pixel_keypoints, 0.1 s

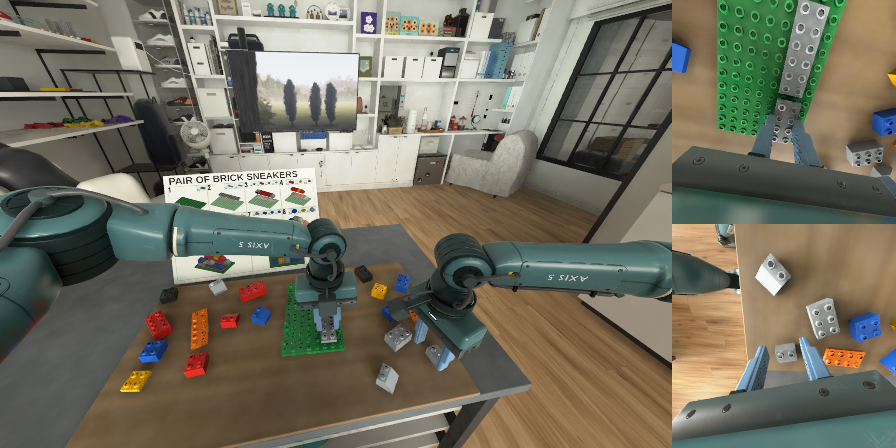R 175 232 415, 1 87 50, -43 -45 79, 44. L -18 209 474, 1 87 50, 99 -6 9, 25. Base. Camera 462, 0 -86 -50

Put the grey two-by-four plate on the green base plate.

L489583512495644508485645513 B500500500
